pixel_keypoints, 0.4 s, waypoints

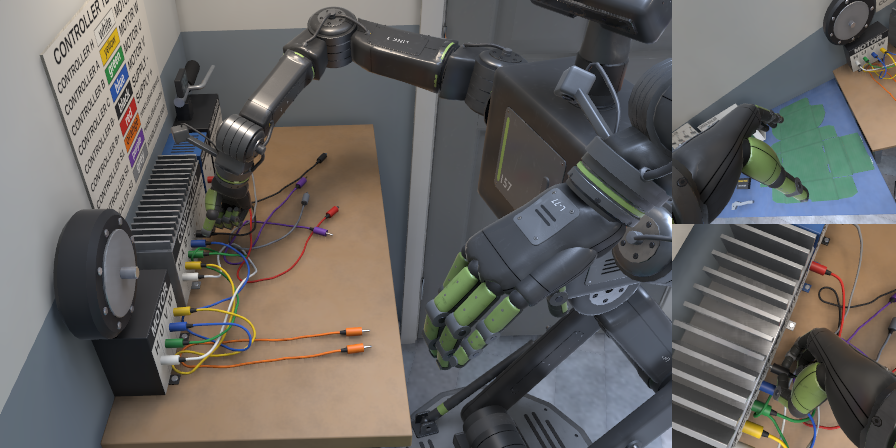R -239 26 1139, -34 94 10, 0 -10 99, 1, tips 17 35 107, 18 57 108, 7 45 62, -10 43 56, -22 42 51. L 140 83 534, 2 78 63, 97 -18 19, 96, tips 15 12 123, 21 -106 124, 4 -106 125, -13 -107 122, -28 -104 102. Base. Camera 1634, -2 -78 -63

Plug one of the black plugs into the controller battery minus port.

R386428496364519501366518496t504521487i505480484m500500500r500501499l501499500 L681477500719620500597662500t500500500m500500500 B500500500
